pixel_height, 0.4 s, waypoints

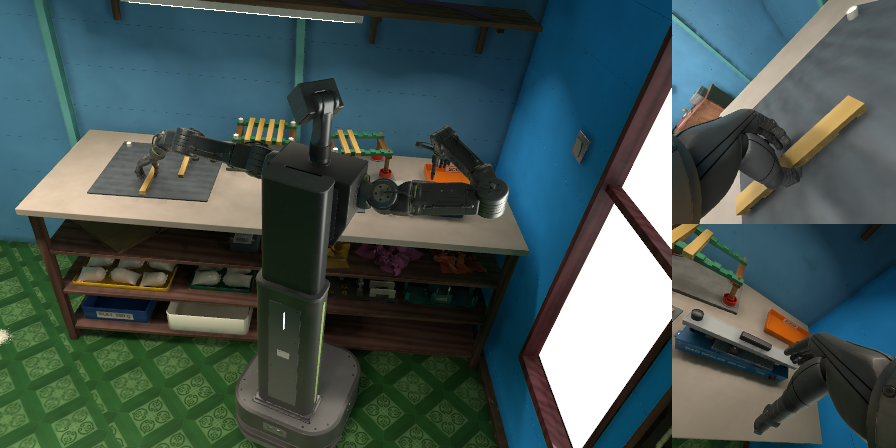R 438 908 1592, 0 100 0, 37 0 93, 81, tips 13 -10 103, 18 89 104, 3 90 105, -11 90 102, -24 88 86. L -687 1151 1812, 0 100 0, 100 0 -3, 33, tips 13 -17 104, 18 -62 106, 3 -63 105, -11 -64 102, -23 -65 92. Base. Camera 1184, 5 59 80, 100 -8 0

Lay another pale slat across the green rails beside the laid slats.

R434170276 L149176024500500500488t500494500i500510500m500507500r500508500l500508500 B500500500
